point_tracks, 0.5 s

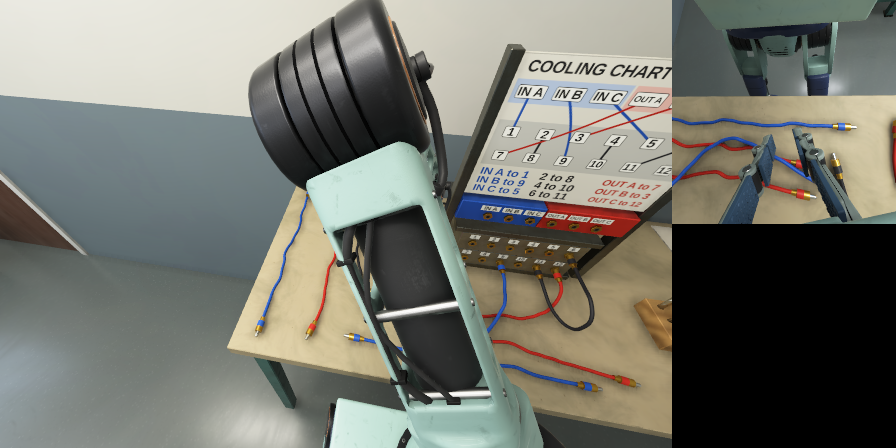R 167 185 609, 4 92 39, -100 7 -7, 30. Base. Head 10 47. Camera 694, 0 -68 -73
0: (416.3, 260.3, 0.561)
1: (423.2, 307.0, 0.610)
2: (400.7, 309.1, 0.607)
base: (0.000, 0.000, 0.000)
head: (0.179, 0.818)

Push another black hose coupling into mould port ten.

0: (416.5, 260.3, 0.561)
1: (423.4, 307.0, 0.611)
2: (400.8, 309.1, 0.607)
base: (0.030, 0.064, -0.006)
